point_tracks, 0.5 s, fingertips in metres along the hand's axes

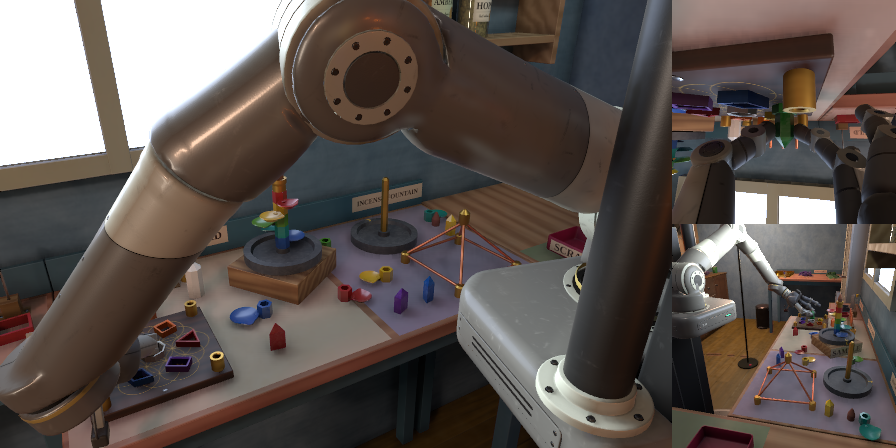R -335 185 725, -27 16 95, -95 11 -29, 19, tips 0 -22 175, 30 94 176, 0 21 177, -30 94 176. Camera 519, -1 -91 -42
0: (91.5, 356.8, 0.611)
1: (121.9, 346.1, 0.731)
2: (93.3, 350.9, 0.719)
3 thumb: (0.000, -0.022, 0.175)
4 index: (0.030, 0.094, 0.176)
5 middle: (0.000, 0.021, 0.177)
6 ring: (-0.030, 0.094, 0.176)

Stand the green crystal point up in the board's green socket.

0: (92.7, 359.8, 0.613)
1: (117.5, 349.6, 0.731)
2: (99.8, 352.6, 0.724)
3 thumb: (0.000, -0.016, 0.174)
5 middle: (0.000, 0.013, 0.175)
